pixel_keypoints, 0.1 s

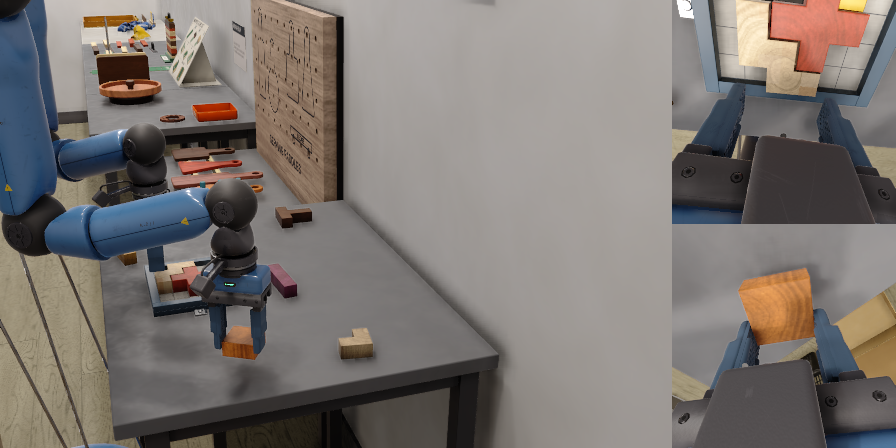R -149 180 1160, 1 93 36, 97 8 -21, 52. L -345 63 1439, 1 93 36, 24 35 -91, 69. Base. Camera 653, 0 -93 -36

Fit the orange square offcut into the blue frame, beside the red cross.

R388542521374644518411648523 L309448513311549512319522513 B500500500
